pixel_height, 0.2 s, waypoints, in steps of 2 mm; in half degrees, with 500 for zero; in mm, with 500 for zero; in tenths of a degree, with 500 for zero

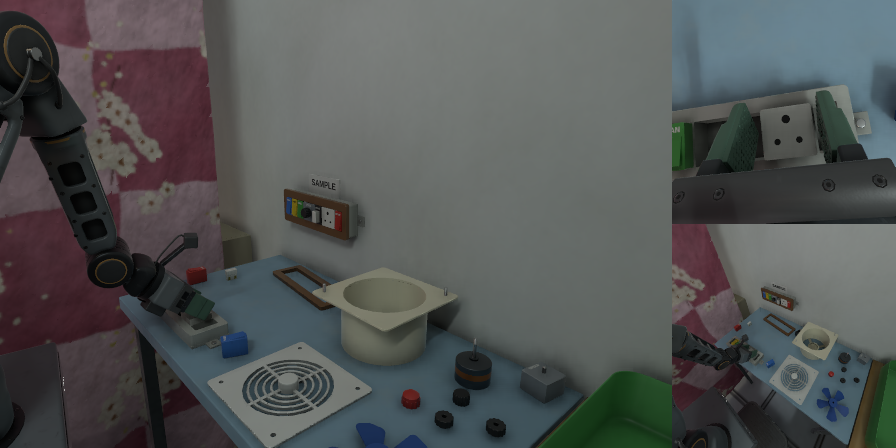R -272 385 803, 59 65 48, 64 -1 -77, 53. Base. Camera 1242, 0 27 96, 100 1 0

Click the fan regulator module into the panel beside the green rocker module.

R196295436501500500509 B500500500
